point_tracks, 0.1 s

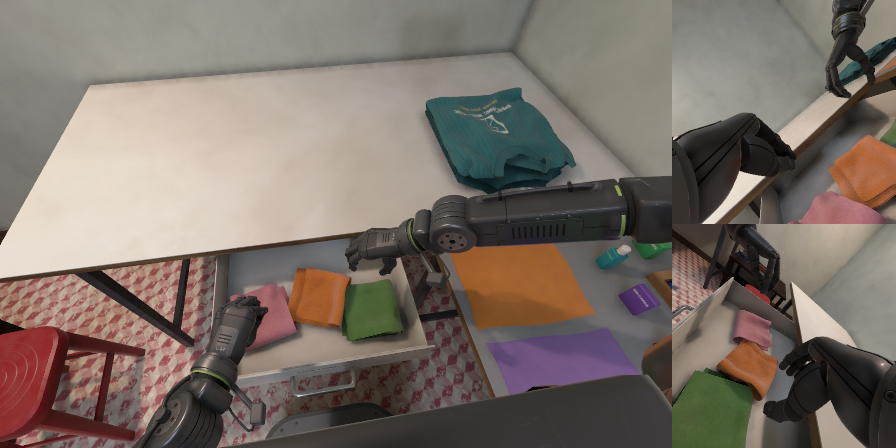R 65 89 614, -10 57 82, -98 -22 3, 44, tips 12 11 104, 18 68 105, 3 68 105, -11 68 102, -23 69 92. L -135 159 555, 17 -4 98, -12 99 6, 0, tips 12 -35 105, 18 -42 106, 3 -42 105, -11 -42 103, -23 -44 92. Base. Head -9 54. Camera 1393, 0 -58 -81
0: (381.4, 235.3, 0.516)
1: (383.6, 271.1, 0.613)
2: (352.0, 263.9, 0.615)
3: (0.012, 0.011, 0.104)
4: (0.018, 0.068, 0.105)
5: (0.003, 0.068, 0.105)
6: (-0.011, 0.068, 0.102)
7: (-0.023, 0.069, 0.092)
10: (225.2, 337.9, 0.437)
11: (259.3, 316.5, 0.555)
12: (260.5, 305.7, 0.554)
13: (0.012, -0.035, 0.105)
14: (0.018, -0.042, 0.106)
15: (0.003, -0.042, 0.105)
16: (-0.011, -0.042, 0.103)
17: (-0.023, -0.044, 0.092)
base: (0.000, 0.000, 0.000)
head: (-0.151, 0.948)

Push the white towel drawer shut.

0: (381.4, 235.4, 0.516)
1: (383.7, 271.2, 0.613)
2: (352.0, 264.0, 0.615)
4: (0.018, 0.068, 0.106)
7: (-0.023, 0.070, 0.092)
10: (229.8, 366.4, 0.422)
11: (259.1, 330.5, 0.542)
12: (259.0, 319.8, 0.539)
13: (0.013, -0.039, 0.104)
14: (0.018, -0.041, 0.105)
15: (0.004, -0.041, 0.104)
17: (-0.023, -0.045, 0.092)
